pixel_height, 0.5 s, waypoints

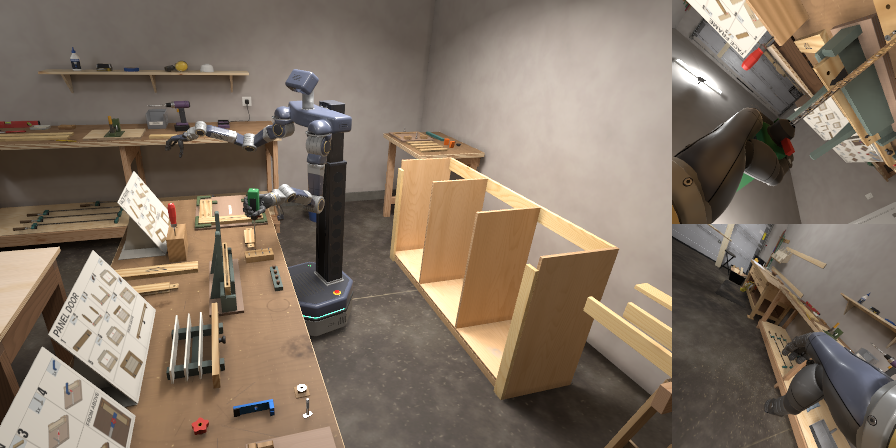R -953 690 2444, -37 93 3, -89 -37 26, 76, tips 15 1 125, 21 92 125, 4 92 126, -13 93 122, -27 91 108. L -325 688 1548, -5 -2 -100, 100 -6 -4, 0, tips 16 -36 119, 20 -50 123, 5 -43 120, -12 -48 119, -29 -62 109. Base. Camera 924, 1 42 91, 100 -3 0

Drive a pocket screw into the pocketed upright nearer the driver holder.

R173151234500500500501t500500500i500500500m500500500r500500500l499503499 L250215232501500500500t501474489i500516493m500500500r500500500l501501500 B500500500
